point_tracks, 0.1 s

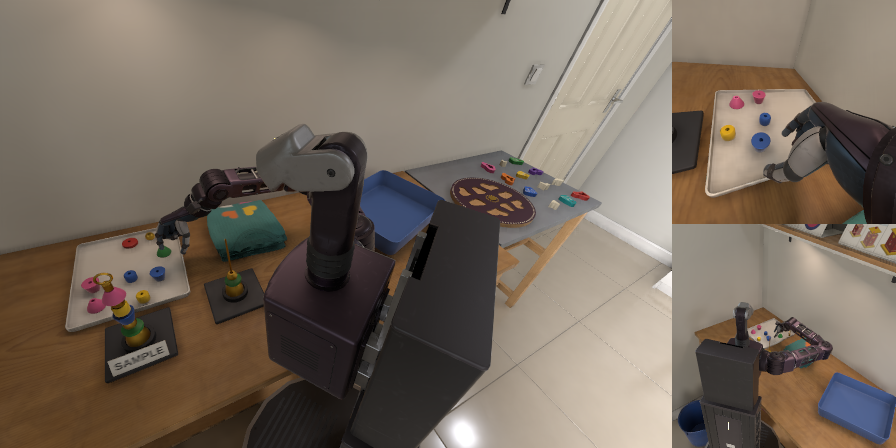R -416 60 762, -16 96 21, -98 -18 9, 30, tips 13 10 105, 12 68 106, 5 37 62, -8 34 56, -18 33 50. Base. Camera 656, 10 -77 -63
0: (173.7, 200.5, 0.737)
1: (180.6, 248.6, 0.760)
2: (162.3, 244.8, 0.765)
3: (0.013, 0.010, 0.105)
4: (0.012, 0.068, 0.106)
5: (0.005, 0.037, 0.062)
6: (-0.008, 0.034, 0.056)
7: (-0.018, 0.033, 0.050)
base: (0.000, 0.000, 0.000)

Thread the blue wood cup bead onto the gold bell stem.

0: (167.9, 202.6, 0.740)
1: (172.5, 250.5, 0.763)
2: (155.6, 245.6, 0.770)
3: (0.012, 0.009, 0.105)
4: (0.012, 0.069, 0.105)
5: (0.006, 0.036, 0.062)
6: (-0.008, 0.034, 0.055)
7: (-0.018, 0.032, 0.049)
